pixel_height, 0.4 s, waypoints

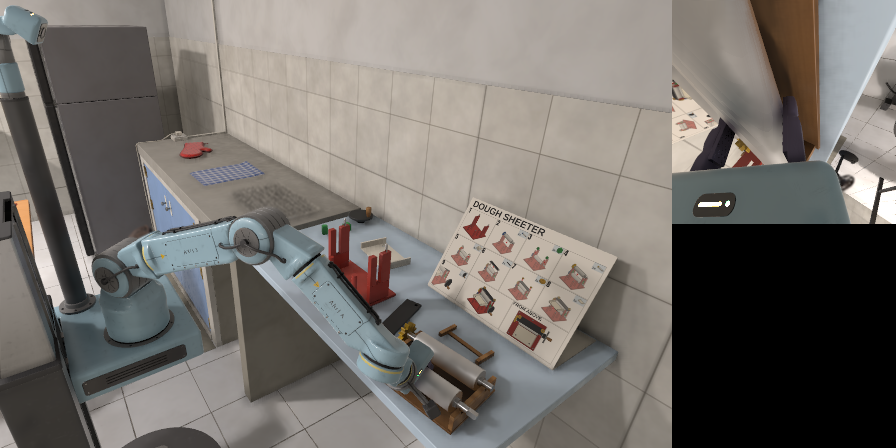R 177 723 684, 44 81 39, -61 59 -53, 49. Base. Camera 752, 0 44 90, 100 -1 0

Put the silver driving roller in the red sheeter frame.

R415372069500500499490 B500500500
